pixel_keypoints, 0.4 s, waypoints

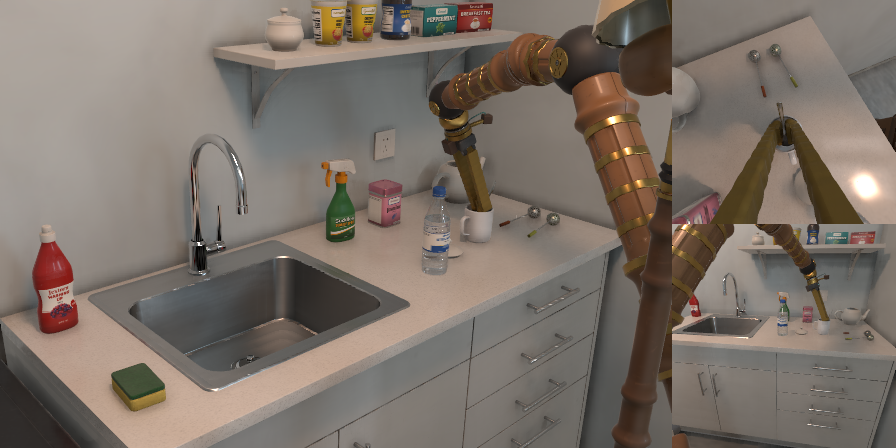R 389 -54 2002, 35 79 50, 45 32 -83, 4. Camera 924, 1 -94 -35

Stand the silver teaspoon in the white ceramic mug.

R631413500638464503647471497
